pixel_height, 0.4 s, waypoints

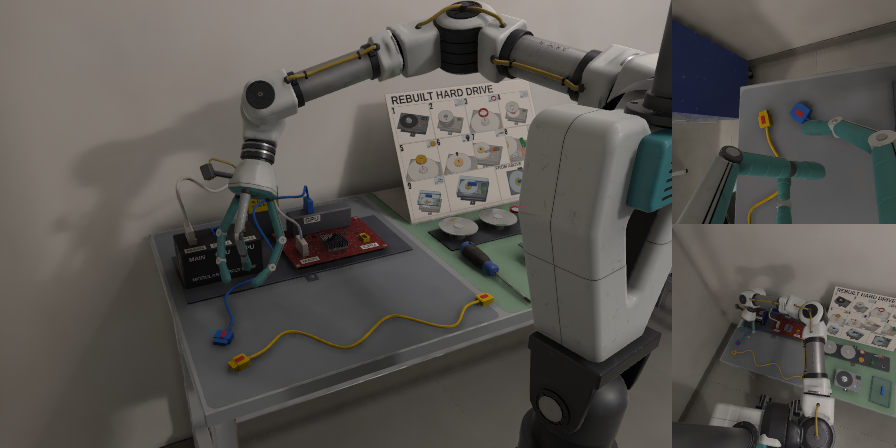R -162 503 757, -13 81 -57, 14 58 80, 51, tips 0 38 173, 25 14 200, -25 14 199. Base. Camera 607, 0 47 89, 100 -1 0

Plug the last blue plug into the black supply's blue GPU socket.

R225303059499503498501t500500500i500500500m500500500 B500500500
